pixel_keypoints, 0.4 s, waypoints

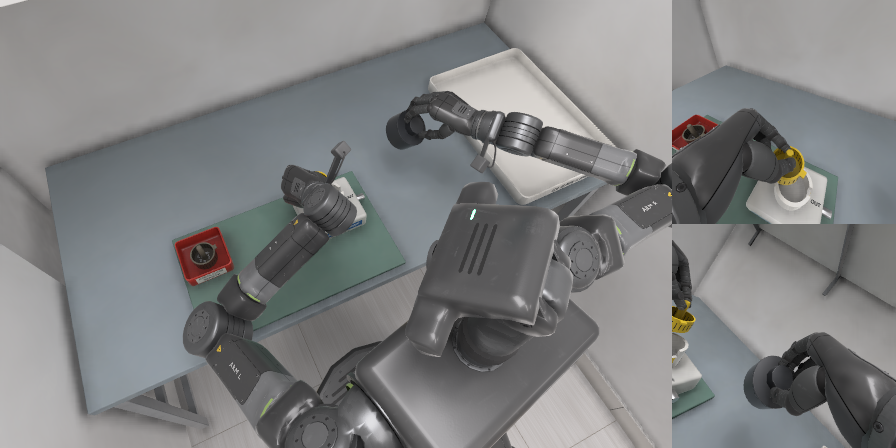R 182 -219 973, -50 8 86, -65 -69 -31, 30, tips 15 25 124, 20 71 125, 4 70 125, -12 66 122, -28 68 109. L -48 -104 950, 27 -16 95, 92 34 -21, 2, tips 15 -34 125, 16 -56 126, 7 -46 63, -10 -43 56, -22 -41 51. Base. Camera 1825, 0 -48 -88

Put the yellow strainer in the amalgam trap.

R619328499584361497575344501t502538484i499475491m500486495r500499500l500500500 L474441514492432515485431513t501486496i502514495m500501501r500500500l500500500 B500500500
